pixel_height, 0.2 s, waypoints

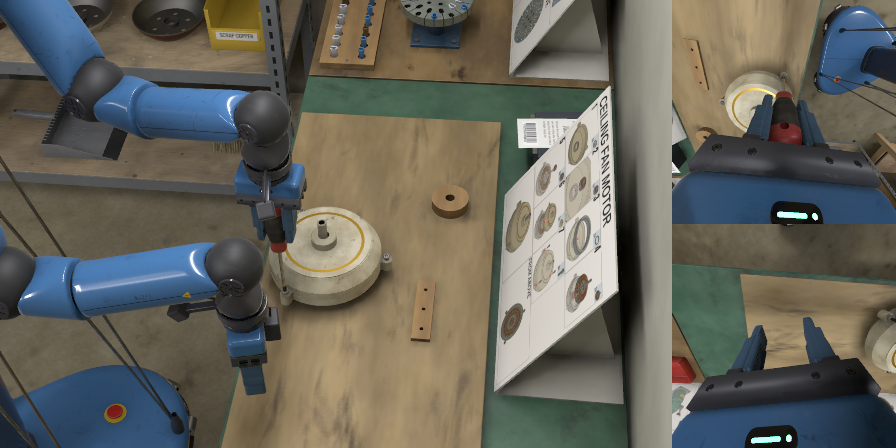R -191 1297 932, 0 100 0, -11 0 99, 52. L -160 1236 1142, -1 100 -1, -98 0 18, 33. Base. Camera 1436, -4 73 68, 100 6 0

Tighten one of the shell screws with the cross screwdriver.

R253368139 L276231195500492500467 B500500500
